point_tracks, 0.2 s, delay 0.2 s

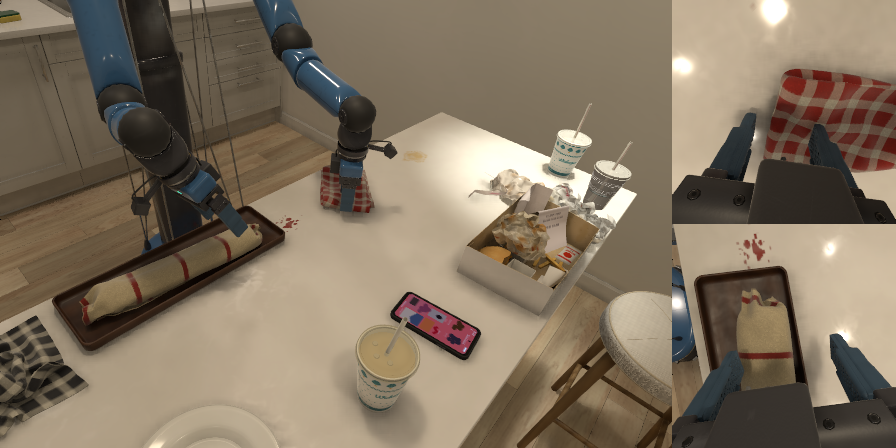R -216 -9 834, 36 59 72, 72 32 -62, 94. L 25 -64 1052, -9 73 67, 2 -67 74, 58. Base. Camera 1560, 9 -77 -63
0: (184.3, 176.0, 0.747)
1: (206.2, 209.3, 0.869)
2: (239.6, 227.7, 0.798)
10: (351.0, 154.8, 0.972)
11: (345.6, 186.6, 1.081)
12: (345.4, 206.9, 1.023)
base: (0.000, 0.000, 0.000)

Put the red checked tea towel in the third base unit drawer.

0: (184.3, 176.0, 0.747)
1: (206.2, 209.3, 0.869)
2: (239.6, 227.6, 0.799)
10: (351.0, 159.8, 0.981)
11: (346.0, 190.2, 1.091)
12: (345.2, 210.9, 1.034)
